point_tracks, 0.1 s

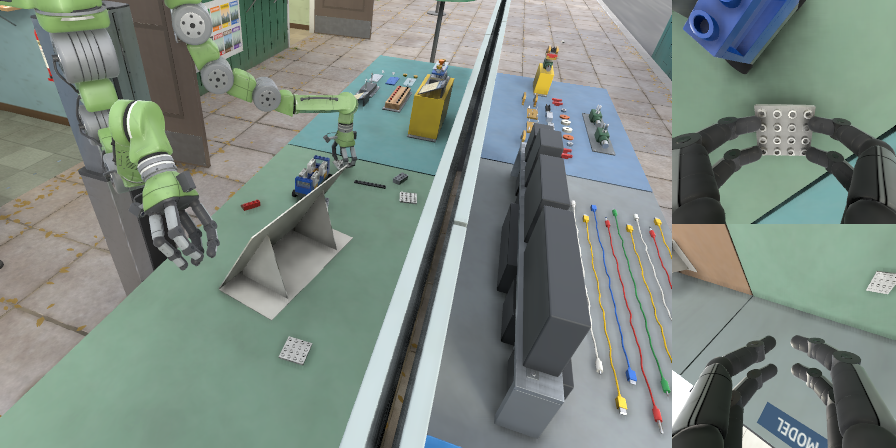R -240 54 712, 42 91 -5, 34 -11 94, 16, tips 18 -16 147, 18 16 147, -18 16 146, -18 -16 146. L 29 -250 1707, -4 79 61, -39 -58 72, 46, tips 19 32 134, 18 -31 132, -18 -32 132, -18 32 133. Base. Camera 880, 5 -79 -61
0: (167.1, 191.3, 0.717)
1: (188.0, 256.5, 0.695)
2: (201.6, 252.8, 0.729)
3: (0.018, -0.016, 0.147)
4: (0.018, 0.016, 0.147)
5: (-0.018, 0.016, 0.146)
6: (-0.018, -0.016, 0.146)
10: (343.8, 135.4, 1.633)
11: (339.0, 158.4, 1.730)
12: (345.4, 166.1, 1.683)
13: (0.019, 0.032, 0.134)
14: (0.018, -0.031, 0.132)
15: (-0.018, -0.032, 0.132)
16: (-0.018, 0.032, 0.133)
base: (0.000, 0.000, 0.000)

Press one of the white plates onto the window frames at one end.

0: (166.5, 191.4, 0.717)
1: (187.5, 256.7, 0.695)
2: (201.2, 252.9, 0.728)
5: (-0.018, 0.017, 0.147)
6: (-0.018, -0.016, 0.147)
10: (344.2, 129.4, 1.618)
11: (340.0, 153.8, 1.710)
12: (345.0, 159.7, 1.673)
13: (0.019, 0.024, 0.131)
14: (0.018, -0.020, 0.128)
15: (-0.018, -0.020, 0.128)
16: (-0.018, 0.018, 0.128)
